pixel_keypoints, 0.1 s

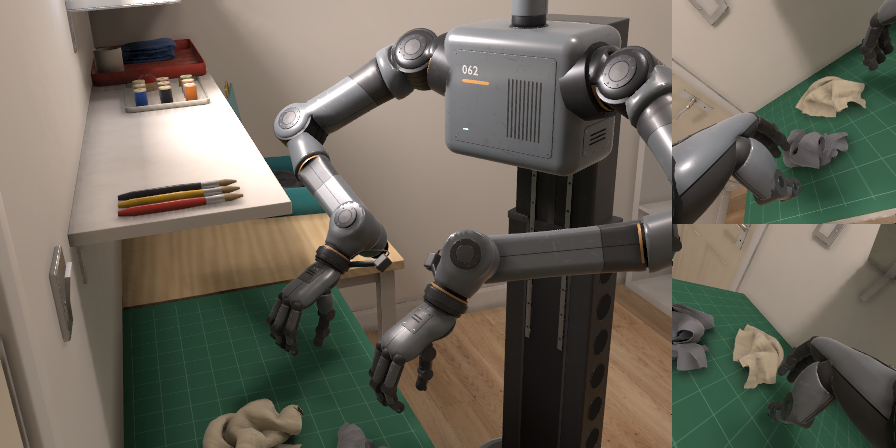R -54 204 1307, -7 96 27, -79 11 -60, 40, tips 17 19 124, 26 75 125, 6 75 125, -15 75 121. L 101 242 1116, 6 92 38, 88 -22 41, 41, tips 17 -18 124, 26 -76 125, 6 -76 125, -15 -76 121. Base. Camera 1581, -6 -92 -38

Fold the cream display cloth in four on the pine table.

R481593497484689490457693493t500501500i500501500m500500500r500500500 L565637500585731501548753499t500500500i500500500m500500500r500500500 B500500500
